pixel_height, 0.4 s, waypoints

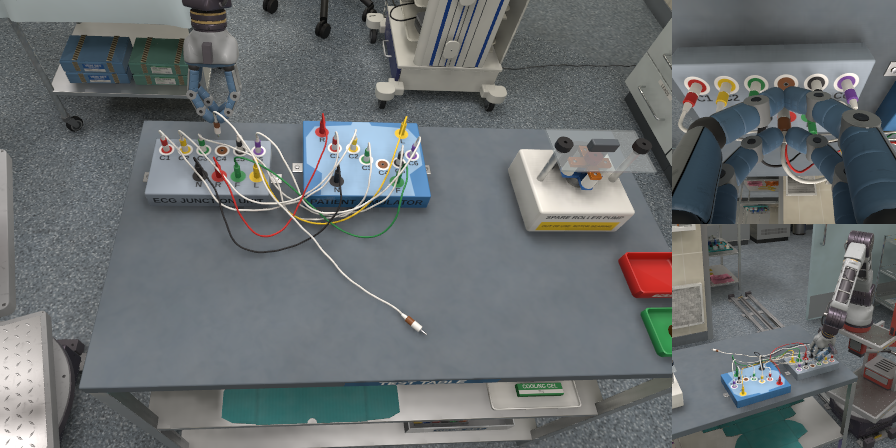R -177 649 668, 1 93 -38, 100 0 4, 0, tips 18 -5 146, 18 6 146, -18 8 147, -18 -8 147. Base. Camera 767, 6 84 55, 100 -8 0

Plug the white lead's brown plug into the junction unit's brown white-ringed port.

R218113110502500499500t500507497i500489495m500486493r500516493 B500499500
